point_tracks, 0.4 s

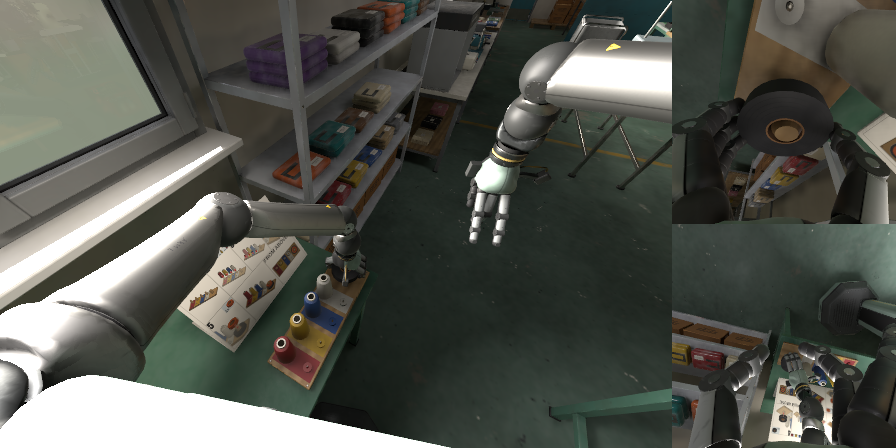R 335 -35 599, 1 64 77, -16 76 -63, 34, tips 0 -27 145, 23 103 129, 0 25 147, -23 102 130. L 37 156 883, 3 47 88, -99 -11 9, 98, tips 0 60 145, 23 -51 146, 0 -56 147, -23 -50 147. Base. Camera 1647, 0 -66 -75
0: (497.4, 168.6, 0.507)
1: (470.8, 200.9, 0.616)
2: (475.1, 216.8, 0.582)
3: (0.000, -0.027, 0.145)
4: (0.023, 0.103, 0.129)
5: (0.000, 0.025, 0.147)
6: (-0.023, 0.102, 0.130)
10: (345.6, 254.8, 0.776)
11: (328.9, 264.6, 0.888)
12: (361.8, 268.7, 0.877)
13: (0.000, 0.060, 0.145)
14: (0.023, -0.051, 0.146)
15: (0.000, -0.056, 0.147)
16: (-0.023, -0.050, 0.147)
base: (0.000, 0.000, 0.000)

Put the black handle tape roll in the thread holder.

0: (497.4, 168.6, 0.507)
1: (470.8, 200.9, 0.616)
2: (475.1, 216.9, 0.582)
4: (0.023, 0.103, 0.128)
6: (-0.023, 0.103, 0.129)
10: (345.5, 256.8, 0.784)
11: (331.0, 266.5, 0.895)
12: (359.5, 270.1, 0.885)
13: (0.000, 0.038, 0.146)
14: (0.023, -0.037, 0.146)
15: (0.000, -0.049, 0.148)
16: (-0.023, -0.039, 0.146)
